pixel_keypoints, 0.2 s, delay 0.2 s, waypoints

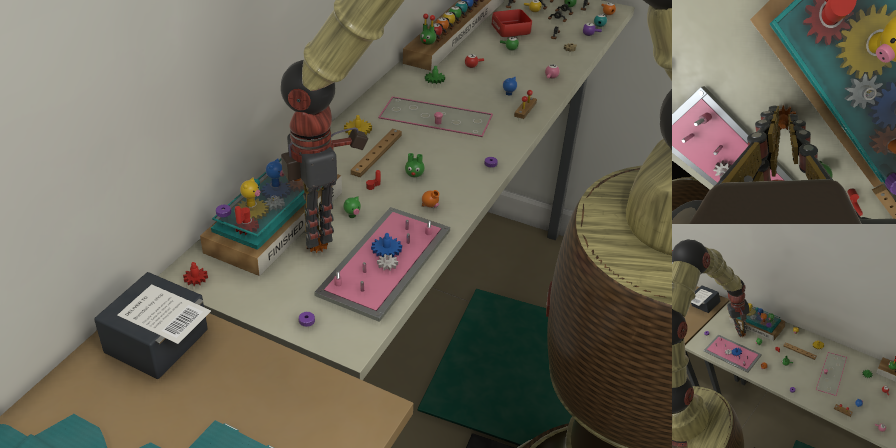R -34 13 1425, 3 79 62, -40 -56 73, 12. Base. Camera 931, -2 -78 -62

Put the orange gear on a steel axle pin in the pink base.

R503390479508486482502473480 B500501500
